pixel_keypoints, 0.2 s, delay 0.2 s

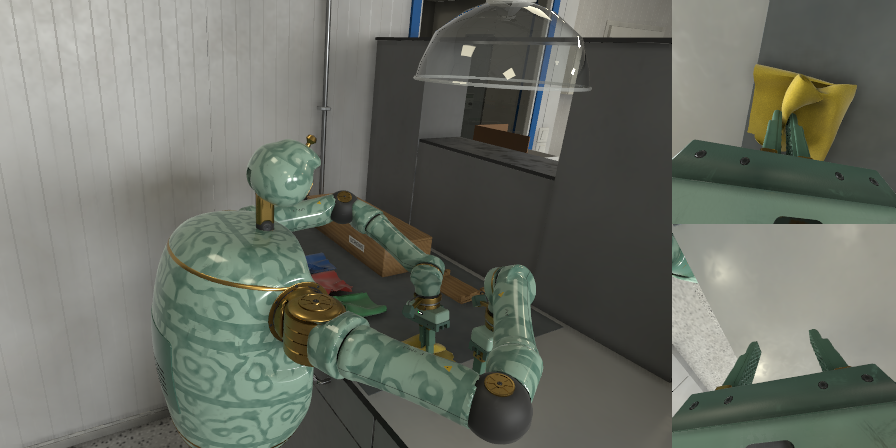R 313 312 950, -6 94 34, 87 -12 47, 68. L 238 324 1228, 4 97 22, -55 -17 82, 8. Base. Camera 1644, 5 -94 -34

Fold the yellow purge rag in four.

R663652500 L591621498585680504597690492 B500500500
